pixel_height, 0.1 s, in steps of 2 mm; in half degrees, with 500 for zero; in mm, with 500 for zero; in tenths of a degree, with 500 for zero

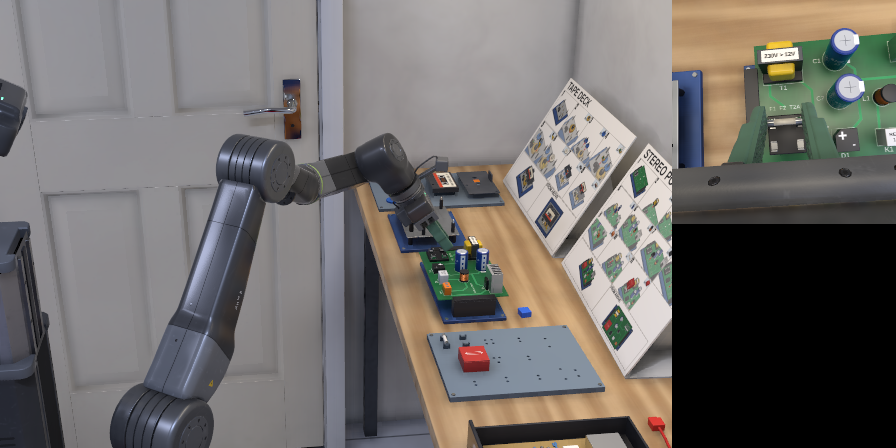R 209 847 1754, 57 82 6, 10 0 -99, 31. Base. Camera 1728, 0 42 91, 100 1 0

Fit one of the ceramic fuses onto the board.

R443240439500500500490 B500500500
